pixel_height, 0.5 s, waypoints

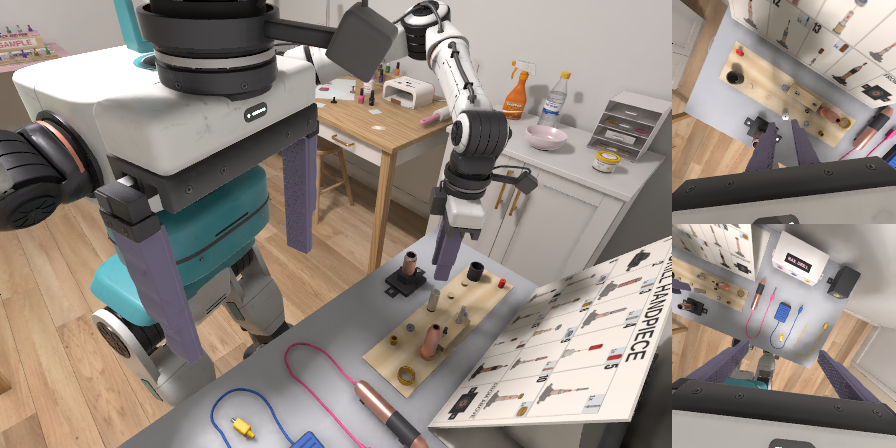R -63 232 218, 0 100 0, -52 0 -85, 128. L 209 470 493, 0 100 0, -11 0 -99, 28. Base. Camera 588, 2 61 79, 100 -4 0

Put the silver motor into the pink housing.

R249281356 L435291055499500499500 B500500500
